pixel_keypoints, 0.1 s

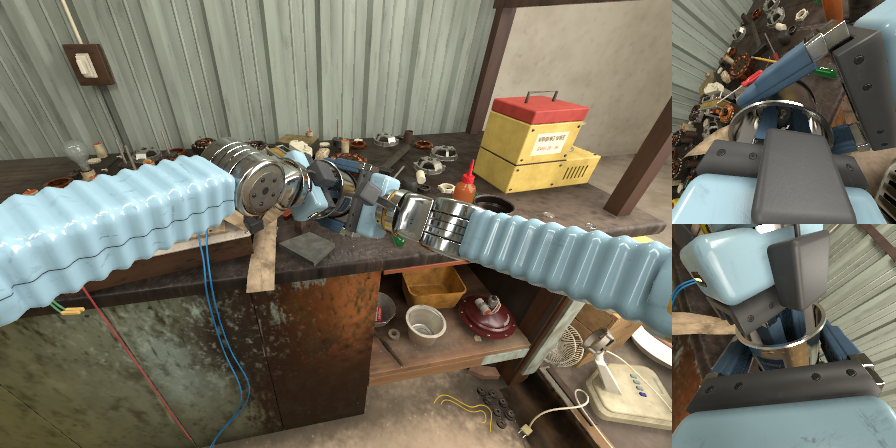R -18 -58 509, -78 -29 55, 26 -96 -14, 88. L -6 -59 528, 44 -3 90, 42 89 -18, 21. Camera 416, 0 -82 -57

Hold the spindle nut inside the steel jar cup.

R549476499482496501497402500 L458441499498462503492439498
